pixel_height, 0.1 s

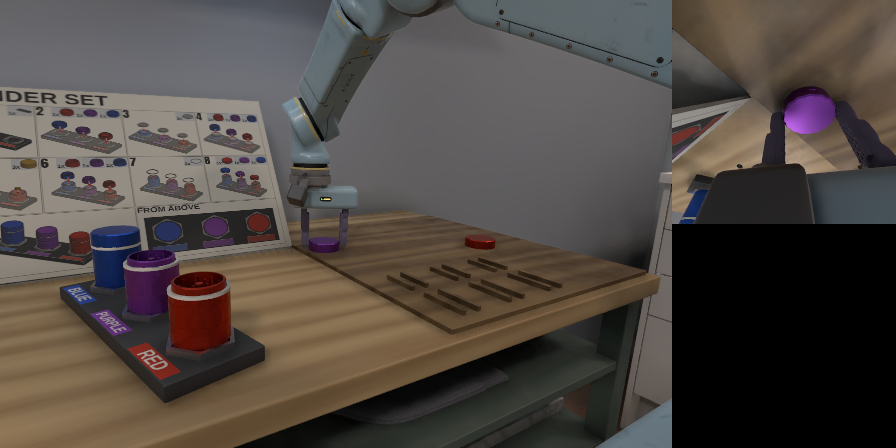R -41 180 711, -1 100 0, 100 1 8, 50. Base. Camera 206, 1 21 98, 100 -2 0

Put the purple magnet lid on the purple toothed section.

R307234031500500500491 B500500500
